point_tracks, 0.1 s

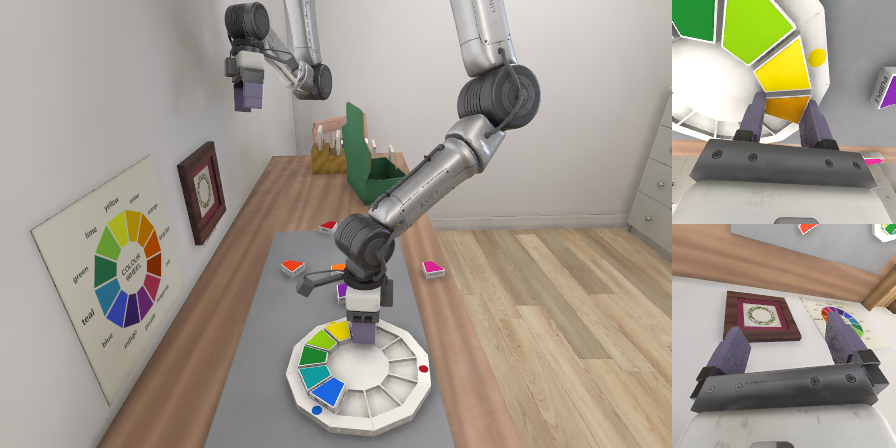R -200 -270 872, -4 98 18, 42 18 -89, 94. L 51 181 686, 4 89 46, 13 -46 88, 44. Base. Camera 514, -4 -89 -45
0: (246.6, 47.1, 0.850)
1: (241.6, 105.9, 0.923)
2: (252.3, 101.3, 0.821)
10: (363.3, 268.6, 0.631)
11: (364.8, 313.1, 0.714)
12: (362.5, 337.8, 0.658)
base: (0.000, 0.000, 0.000)

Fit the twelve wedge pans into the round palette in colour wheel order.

0: (246.4, 47.1, 0.850)
1: (241.5, 105.9, 0.923)
2: (252.2, 101.2, 0.821)
10: (363.0, 270.3, 0.632)
11: (364.2, 315.5, 0.713)
12: (362.1, 338.3, 0.661)
